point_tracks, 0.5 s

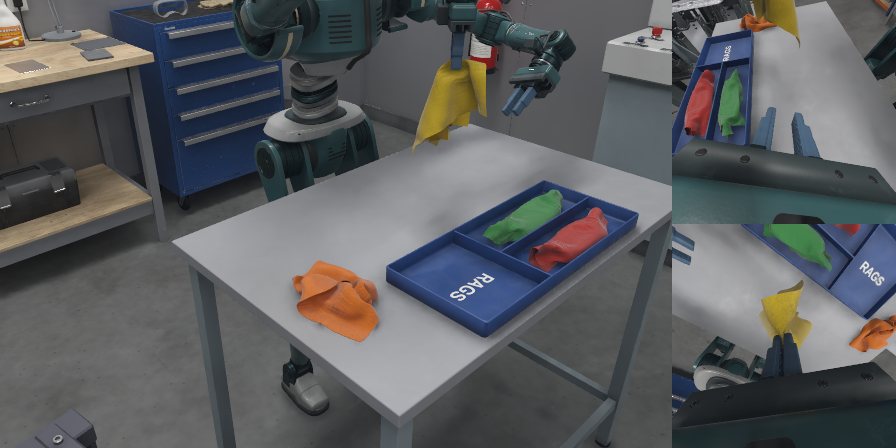R 244 -328 1246, 1 87 50, -4 50 -87, 2. L 420 -272 1461, -60 78 -18, -44 -14 88, 24. Base. Camera 665, -2 -87 -49
0: (460.1, -0.3, 1.186)
1: (454.2, 60.2, 1.256)
2: (455.6, 63.2, 1.236)
10: (538.9, 71.8, 1.482)
11: (505.2, 109.0, 1.480)
12: (518.1, 108.7, 1.441)
base: (0.000, 0.000, 0.000)

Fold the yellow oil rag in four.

0: (463.5, -25.2, 1.162)
1: (456.7, 38.0, 1.231)
2: (459.3, 40.3, 1.214)
10: (538.4, 73.2, 1.478)
11: (501.2, 101.8, 1.456)
12: (516.3, 103.4, 1.422)
